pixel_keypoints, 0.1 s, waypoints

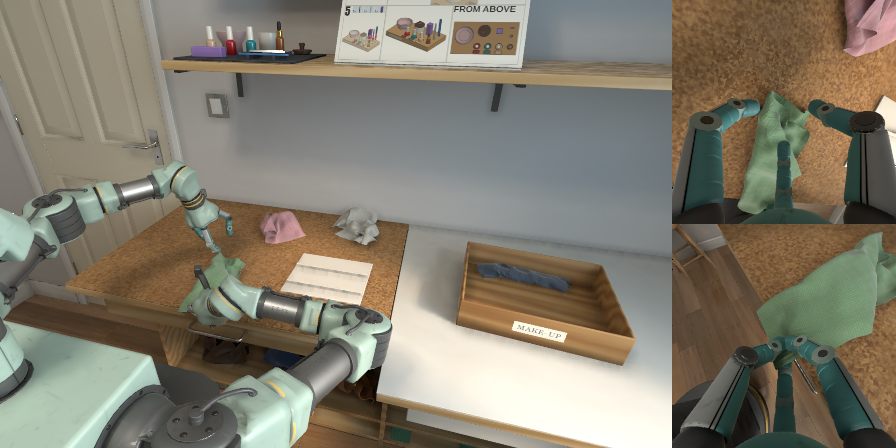R -342 223 945, -55 30 78, 83 16 53, 0, tips 0 -4 148, 6 4 148, -10 7 149. L -360 47 1126, 19 69 69, 74 -57 37, 63, tips 0 40 146, 34 -20 147, -34 -20 146. Base. Camera 666, 1 -88 -47

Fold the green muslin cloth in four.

R380619498361628496372629501t500516492i482490488m520487488 L357479489390507489364533495t500501500i501499500m499499500 B500500500
